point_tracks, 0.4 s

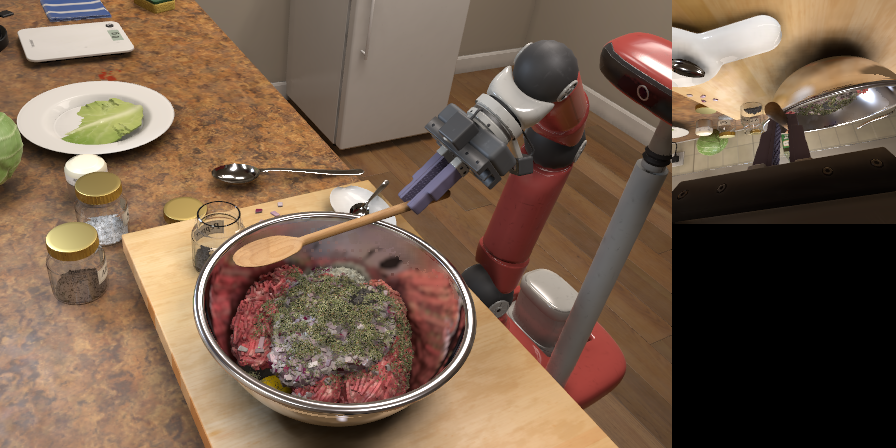R 98 -32 840, -71 69 10, 47 58 -67, 11. Camera 1555, 10 -79 -61
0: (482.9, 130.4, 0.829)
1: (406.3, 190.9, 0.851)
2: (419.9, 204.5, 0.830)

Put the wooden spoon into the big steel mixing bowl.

0: (483.6, 130.2, 0.812)
1: (414.7, 200.2, 0.843)
2: (423.6, 209.1, 0.829)
